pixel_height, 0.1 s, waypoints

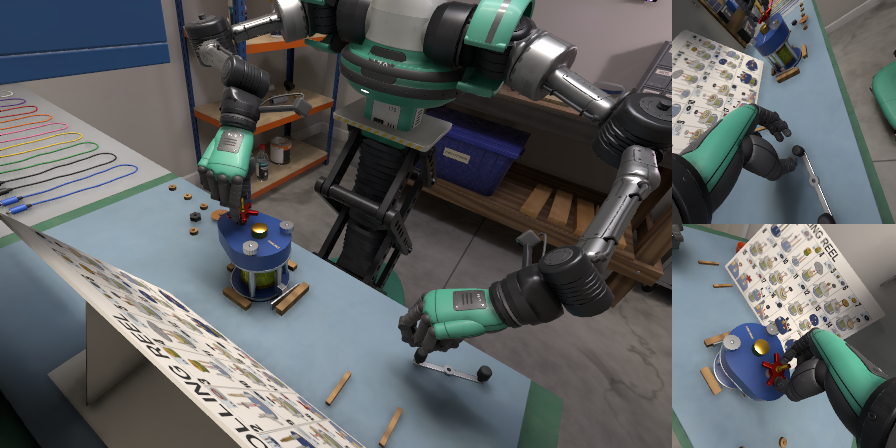R -128 364 493, -1 100 -2, -10 -2 -99, 9, tips 14 30 124, 16 63 125, 7 45 63, -10 42 57, -22 42 51. L 202 443 310, -3 100 1, 97 3 -24, 31, tips 15 -24 124, 24 -70 126, 6 -70 125, -10 -40 66, -22 -39 59. Base. Camera 525, 8 60 79, 99 -12 0

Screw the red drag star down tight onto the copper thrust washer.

R237208162500521500491t504513497i501490496m500500500r500500500l500500499 L428339082500500500501t500500500i500500500m500500500r500500500l500500500 B500500500
